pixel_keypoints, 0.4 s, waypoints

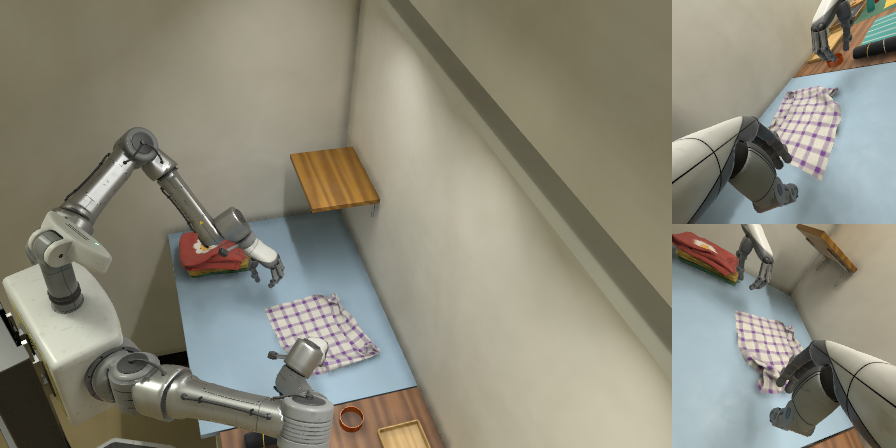R -76 402 1805, -7 73 68, 29 -64 71, 30, tips 15 28 135, 25 74 135, 6 74 135, -11 74 131. L -225 178 2027, -7 73 68, -97 -21 12, 29, tips 15 -28 134, 25 -73 135, 7 -73 135, -11 -74 131. Base. Camera 2435, 7 -73 -68

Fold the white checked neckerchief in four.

R475669511471715514477697510t500500500m500500500 L431550500422586500439592500t499500500 B500500500
